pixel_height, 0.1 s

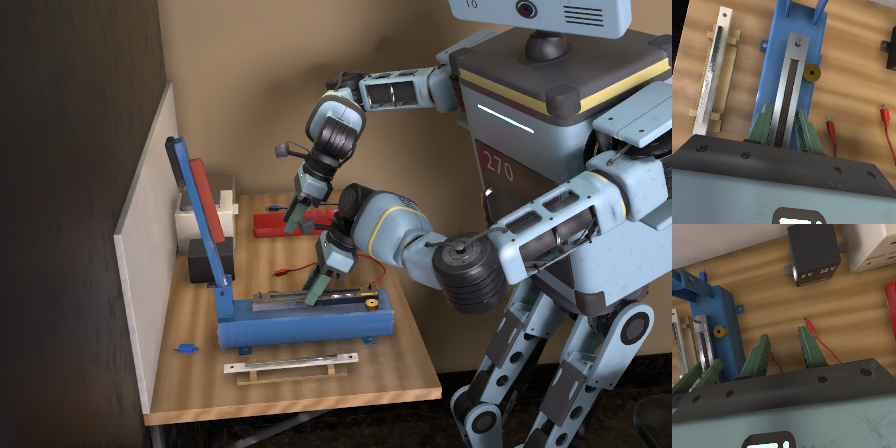R -106 652 1360, -48 88 -6, -12 0 99, 40. L -59 724 1190, -50 87 -6, -12 0 99, 32. Base. Camera 811, 0 44 90, 100 1 0

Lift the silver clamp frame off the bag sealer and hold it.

L309292088500500500468 B500500500
